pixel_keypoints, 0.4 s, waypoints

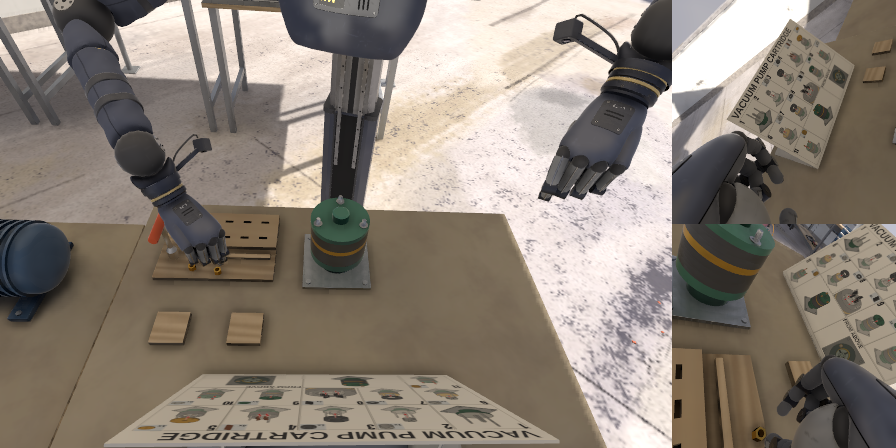R -235 60 706, -4 68 73, 78 48 -40, 9, tips 15 30 124, 15 64 125, 7 44 74, -10 40 66, -21 39 60. L 302 -48 522, -7 66 74, 62 -56 55, 15, tips 17 -26 106, 17 -68 108, 7 -44 74, -10 -40 66, -21 -39 59. Base. Camera 1490, 6 -66 -75

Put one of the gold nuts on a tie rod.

R367505547375557543387571541t500500501i500500500m500500500r500500500l500500500 L760338501713439503705459498t500501501i500500500m500500500r500501500l500500500 B500500500
